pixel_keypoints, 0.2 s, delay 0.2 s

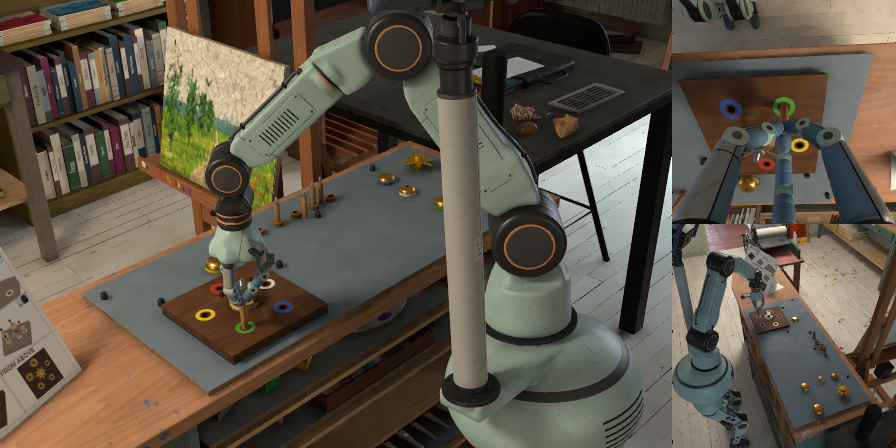R -168 127 1568, 3 86 50, -98 12 -15, 2, tips 0 -9 146, 8 4 147, -8 4 147. Base. Camera 1877, -3 -87 -49

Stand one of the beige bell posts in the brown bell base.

R401532505410616505401618505t500504498i495496497m506497496
